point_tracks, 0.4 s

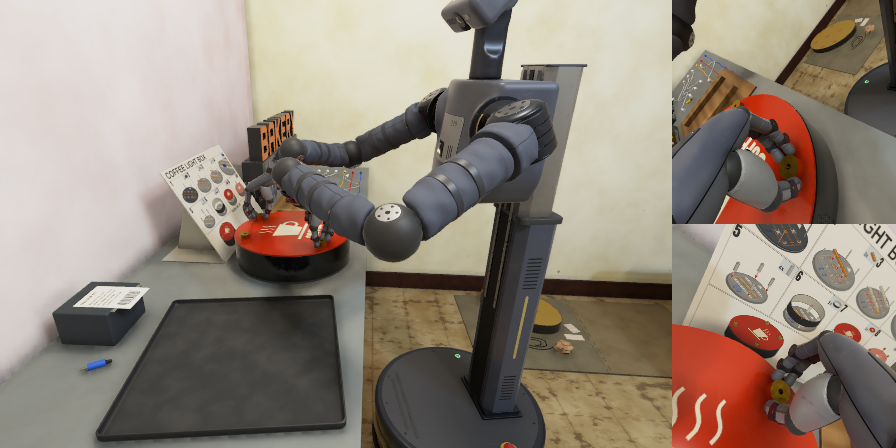R -229 -30 1158, -2 93 37, -96 -12 26, 22, tips 17 26 125, 24 62 125, 6 65 125, -10 41 56, -22 42 51. L -37 39 985, 1 92 39, -48 34 -81, 23, tips 14 -27 124, 23 -66 125, 6 -64 125, -10 -42 56, -22 -42 51. Base. Camera 504, 0 -93 -37
0: (256.5, 173.8, 1.113)
1: (265.2, 213.7, 1.152)
2: (252.4, 212.0, 1.163)
3: (0.017, 0.026, 0.125)
4: (0.024, 0.062, 0.125)
5: (0.006, 0.065, 0.125)
6: (-0.010, 0.041, 0.056)
7: (-0.022, 0.042, 0.051)
10: (319.2, 193.6, 0.939)
11: (316.0, 241.5, 0.968)
12: (324.7, 235.2, 1.003)
13: (0.014, -0.027, 0.124)
14: (0.023, -0.066, 0.125)
15: (0.006, -0.064, 0.125)
16: (-0.010, -0.042, 0.056)
17: (-0.022, -0.042, 0.051)
base: (0.000, 0.000, 0.000)

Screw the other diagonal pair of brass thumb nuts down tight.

0: (257.2, 174.0, 1.115)
1: (266.9, 211.9, 1.170)
2: (251.5, 214.4, 1.147)
3: (0.015, 0.025, 0.124)
4: (0.024, 0.067, 0.125)
5: (0.006, 0.069, 0.125)
7: (-0.021, 0.041, 0.052)
10: (320.4, 193.3, 0.939)
11: (322.7, 241.9, 0.965)
12: (318.6, 234.5, 1.006)
13: (0.015, -0.026, 0.124)
15: (0.006, -0.066, 0.125)
16: (-0.010, -0.042, 0.057)
17: (-0.021, -0.042, 0.051)
